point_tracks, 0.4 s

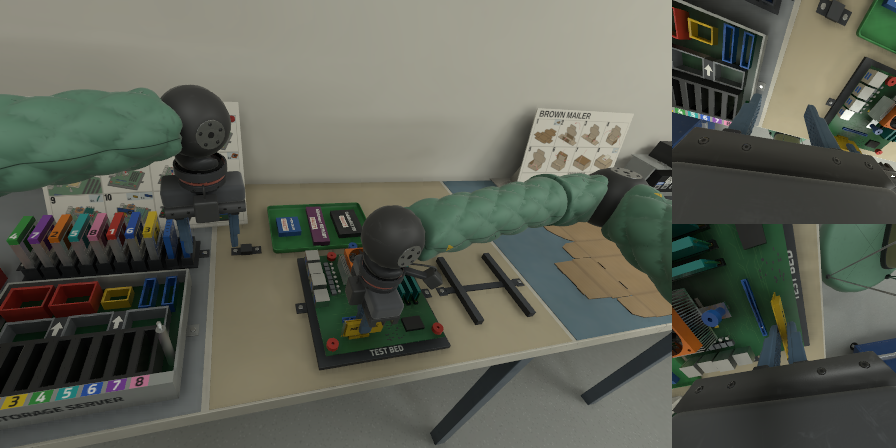R 50 176 586, -14 76 63, 23 65 -73, 11. L -208 29 547, -14 76 64, 93 -12 34, 60. Base. Camera 1380, 14 -76 -64
0: (377.6, 277.3, 0.511)
1: (360.4, 314.0, 0.598)
2: (365.3, 328.7, 0.575)
10: (202.0, 179.7, 0.470)
11: (235.7, 237.0, 0.560)
12: (184.7, 243.5, 0.533)
base: (0.000, 0.000, 0.000)

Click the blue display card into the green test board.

0: (378.0, 275.7, 0.509)
1: (359.8, 310.3, 0.600)
2: (366.5, 330.1, 0.569)
10: (202.1, 179.8, 0.471)
11: (235.7, 237.0, 0.561)
12: (184.7, 243.5, 0.533)
